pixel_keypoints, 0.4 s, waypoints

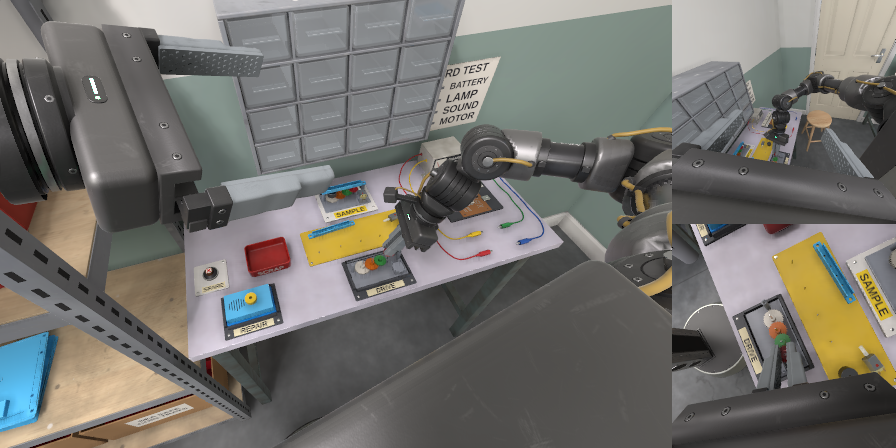R 121 53 720, -44 59 68, -10 -78 62, 9. L -44 -79 235, 79 -24 57, 47 83 -31, 110. Camera 661, 0 -62 -78

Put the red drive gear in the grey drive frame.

R584489511553542513551531506
